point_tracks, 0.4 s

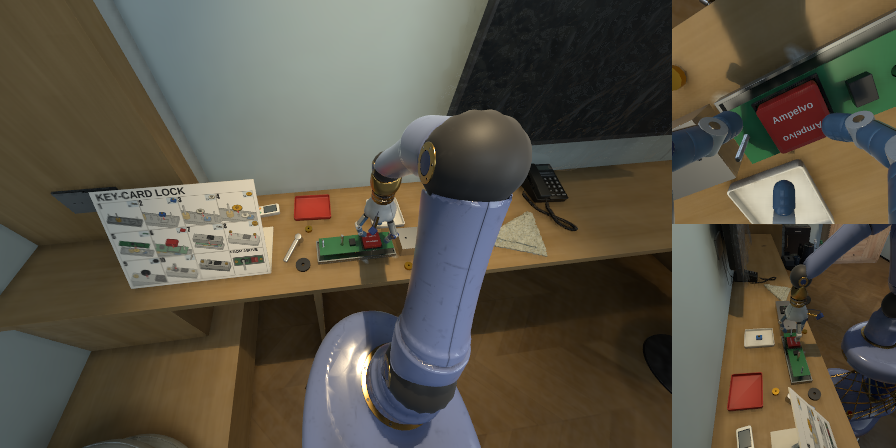R 127 23 755, 3 62 78, -65 -59 49, 63, tips 0 -42 146, 33 20 146, -34 19 146. Camera 701, 0 -63 -78
0: (380.2, 204.1, 0.661)
1: (385.5, 238.5, 0.735)
2: (366.1, 222.5, 0.776)
3: (0.000, -0.042, 0.146)
4: (0.033, 0.020, 0.146)
5: (-0.034, 0.019, 0.146)

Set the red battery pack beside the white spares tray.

0: (376.4, 208.7, 0.674)
1: (381.6, 243.2, 0.746)
2: (362.1, 225.2, 0.790)
3: (0.000, -0.043, 0.147)
4: (0.037, 0.021, 0.147)
5: (-0.037, 0.022, 0.147)
